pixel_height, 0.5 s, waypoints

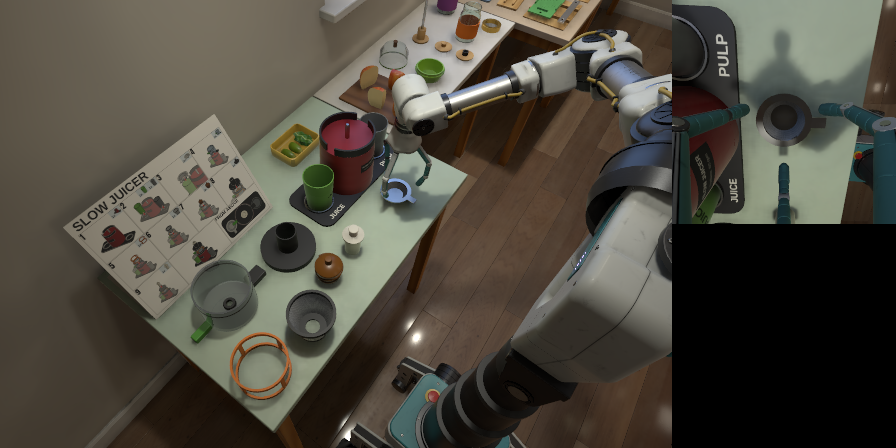R 168 929 784, 0 100 0, 41 0 -91, 101, tips 0 -56 200, 49 28 200, -49 28 200. Base. Camera 990, 0 82 57, 100 0 0

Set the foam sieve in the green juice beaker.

R395189025500500501500t500500501i500500500m499500500 B500500500
